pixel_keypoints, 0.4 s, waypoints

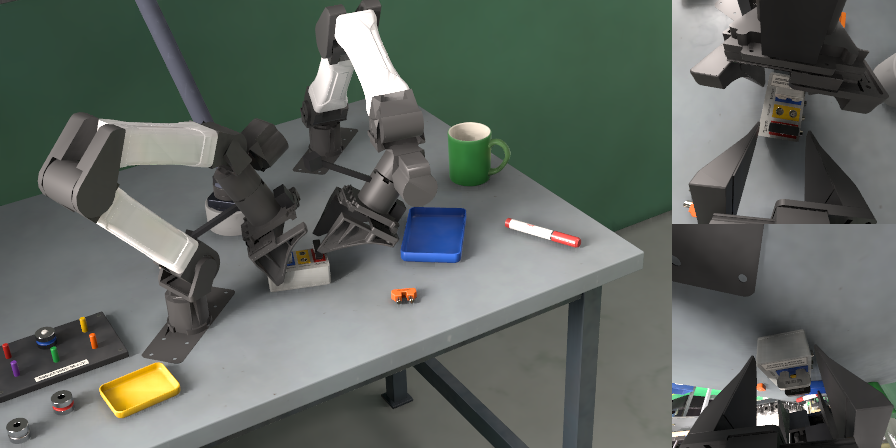R -100 69 1823, 52 70 49, -14 -50 86, 75. L -24 22 1816, -51 81 31, -14 -43 89, 60. Camera 1018, -7 -86 -51

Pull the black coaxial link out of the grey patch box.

R398489501442583507438549496 L519445505
